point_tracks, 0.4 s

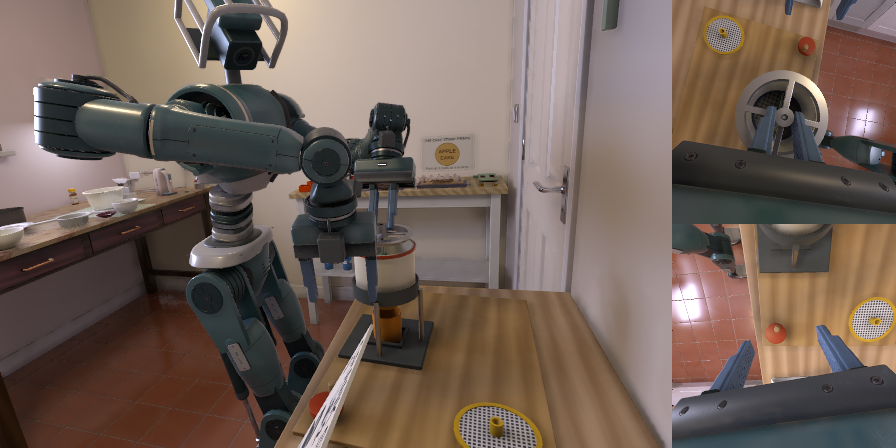R 9 101 577, 11 90 43, 99 -4 -16, 78. L 86 -2 727, -8 98 -20, -94 -1 34, 21. Base. Camera 454, -9 -96 -27
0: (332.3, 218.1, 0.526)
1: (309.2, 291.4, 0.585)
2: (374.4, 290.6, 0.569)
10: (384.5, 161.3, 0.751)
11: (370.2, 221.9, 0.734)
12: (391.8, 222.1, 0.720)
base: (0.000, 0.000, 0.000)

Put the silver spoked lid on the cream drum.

0: (332.2, 218.0, 0.526)
1: (309.2, 291.3, 0.585)
2: (374.4, 290.5, 0.569)
10: (385.1, 165.8, 0.754)
11: (376.3, 226.3, 0.733)
12: (386.8, 226.5, 0.727)
